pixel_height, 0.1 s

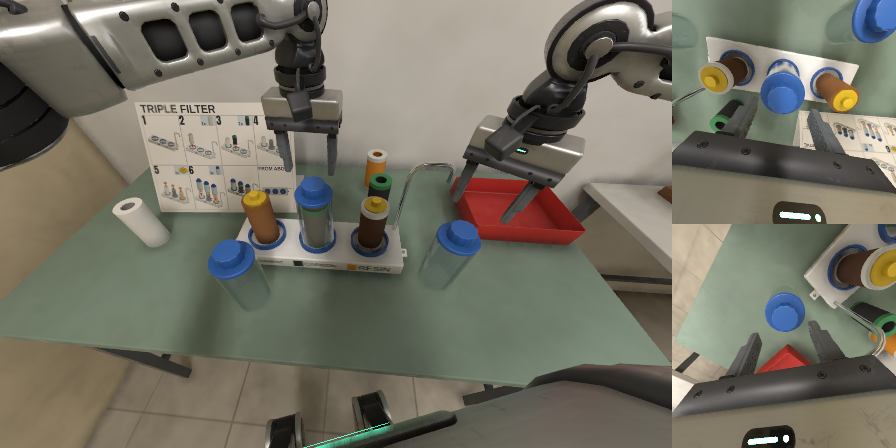R 238 249 269, 0 100 0, -78 0 63, 66. L -48 233 355, 0 100 0, -99 0 14, 70. Base. Head -12 48. Camera 490, 0 74 67, 100 0 0

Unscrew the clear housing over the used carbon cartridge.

R481203242 L310167252501506500500 B500500500
